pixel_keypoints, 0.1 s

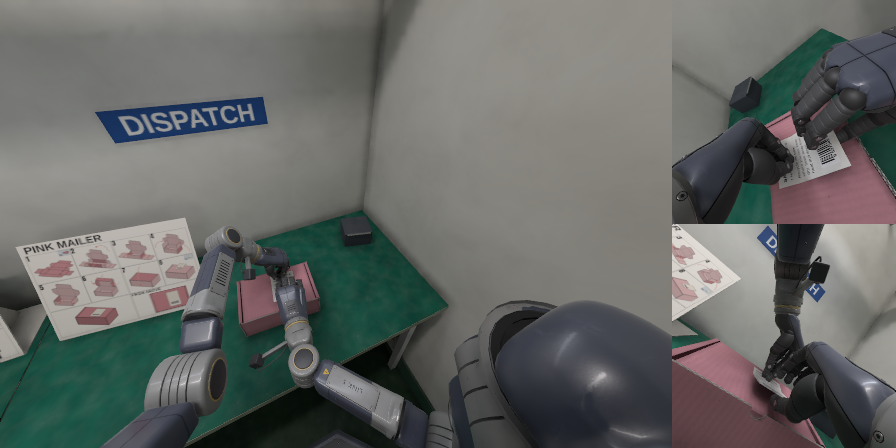R -155 210 681, -23 5 97, -24 -97 -1, 24, tips 16 26 124, 21 65 125, 4 65 125, -13 65 121, -28 67 109. L -186 178 741, -3 77 64, -86 31 -41, 0, tips 14 -42 124, 21 -50 125, 4 -49 125, -12 -51 122, -27 -53 109. Base. Camera 1516, 0 -76 -65

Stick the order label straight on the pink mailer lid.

R450627481451620484447595484t498496500i500501500m500500500r500501500l500502500 L438543504440582503446579503t502489496i499506498m500501500r500499500l500499500 B500500500
